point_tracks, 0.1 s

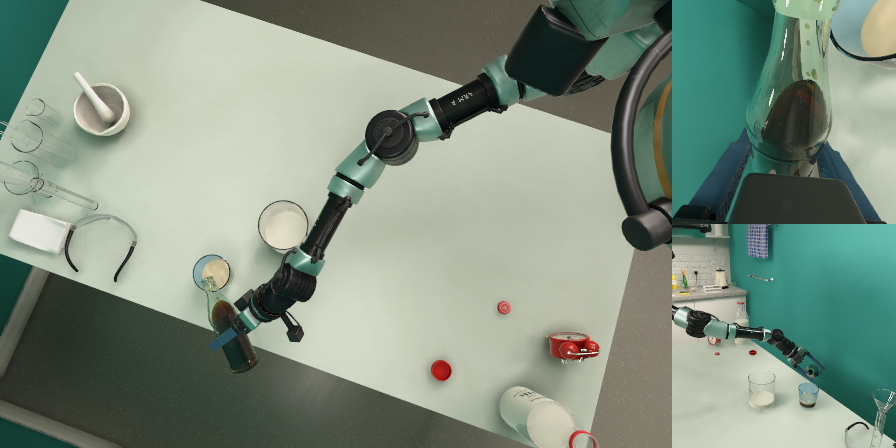R -228 230 941, -64 52 57, 42 -39 82, 59. Camera 1043, 0 -16 -99
0: (256.4, 310.1, 0.873)
1: (213.2, 345.3, 0.909)
2: (236.5, 322.9, 0.973)

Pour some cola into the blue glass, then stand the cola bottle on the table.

0: (256.5, 309.9, 0.871)
1: (214.7, 343.8, 0.911)
2: (235.1, 324.2, 0.968)
